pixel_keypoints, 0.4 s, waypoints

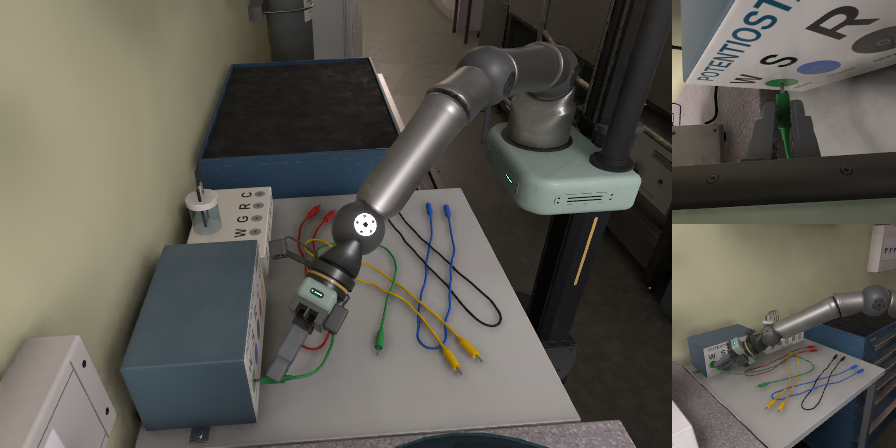R -76 193 656, -48 83 -27, -2 30 95, 11. Camera 587, -3 -82 -57

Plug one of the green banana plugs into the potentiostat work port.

R483599500437716508438716492
